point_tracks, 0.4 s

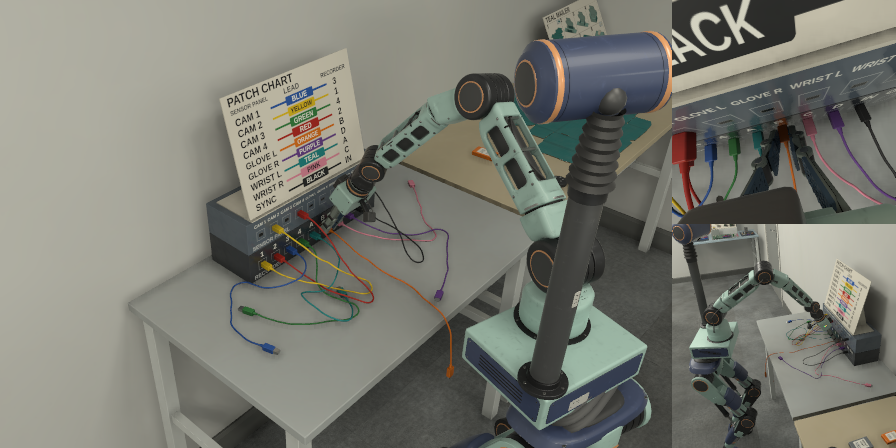R -16 2 1921, -38 51 77, 68 -41 61, 16. Base. Camera 1149, 0 -82 -57
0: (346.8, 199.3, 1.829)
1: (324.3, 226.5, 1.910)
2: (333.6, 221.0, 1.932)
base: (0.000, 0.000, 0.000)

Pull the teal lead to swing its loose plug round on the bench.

0: (348.1, 199.7, 1.827)
1: (323.1, 227.2, 1.904)
2: (335.7, 219.6, 1.935)
